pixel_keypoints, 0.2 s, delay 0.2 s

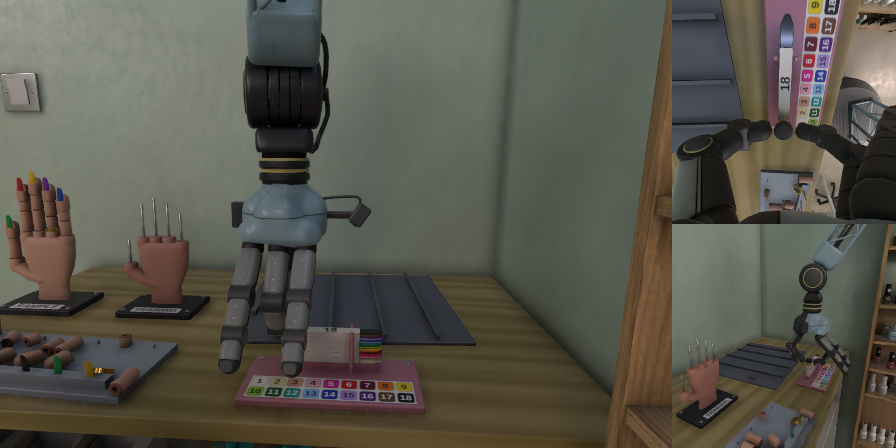R -61 123 510, 0 99 17, -9 17 -98, 29, tips 0 -27 157, 30 125 157, 0 25 160, -30 124 157. Base. Camera 284, 0 -98 -18

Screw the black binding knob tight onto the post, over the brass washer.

R448504500455633496446655505t500503500i500500500m500497500r500499500 B500500500
